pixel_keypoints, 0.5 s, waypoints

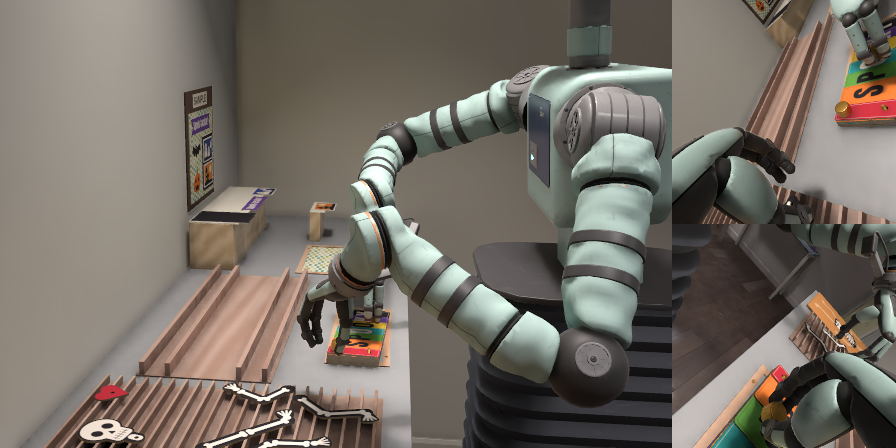R 64 152 1237, -2 97 26, -9 25 -96, 14, tips 13 26 104, 20 52 105, 5 53 105. L -13 170 1042, -3 97 25, 73 19 -66, 32, tips 13 -17 104, 20 -62 105, 6 -62 105. Base. Camera 505, 2 -97 -25

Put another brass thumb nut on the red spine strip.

R533552435530655432531662441t500508498i499496499m500496498 L493556500503684500477667500t500500500i500500500m500500500 B500500500
